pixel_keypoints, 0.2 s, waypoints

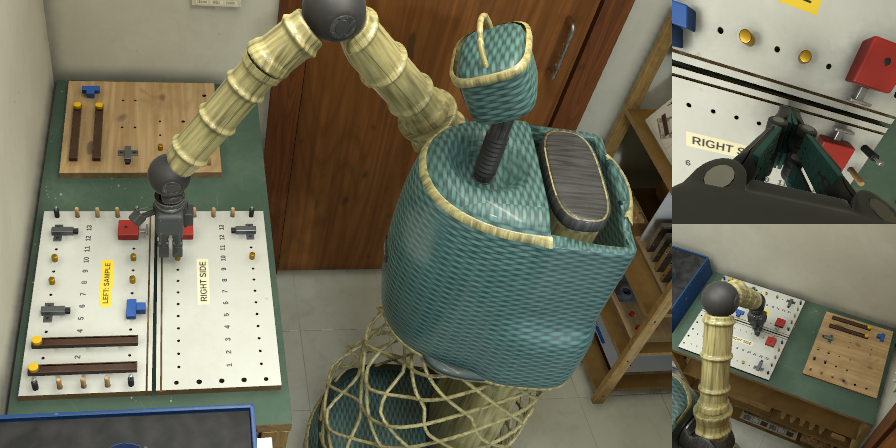R -369 57 1849, -13 68 72, -13 -73 67, 0. Base. Camera 1472, 14 -68 -72

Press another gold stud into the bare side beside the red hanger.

R334460492335530487335504497 B500500500
